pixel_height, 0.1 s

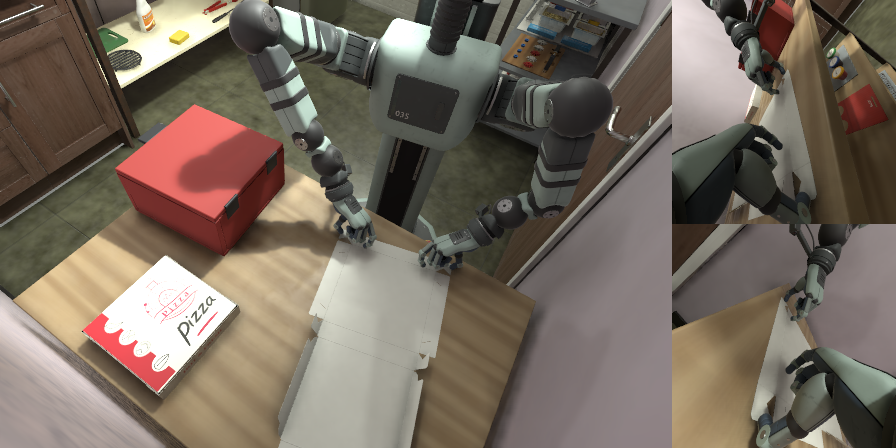R 107 788 529, -5 96 -28, 78 -14 -62, 40, tips 12 3 96, 12 74 97, 5 36 62, -8 34 56. L 300 789 465, -12 95 -29, 99 15 7, 41, tips 11 -1 97, 13 -74 97, 5 -37 62, -8 -34 55. Base. Camera 800, 7 81 59, 100 -8 0

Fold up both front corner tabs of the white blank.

R356237024500500499486t501504499i500501500m500500500r500500500 L433262023500500501497t502496500i500500500m500500500r500500500 B500500500
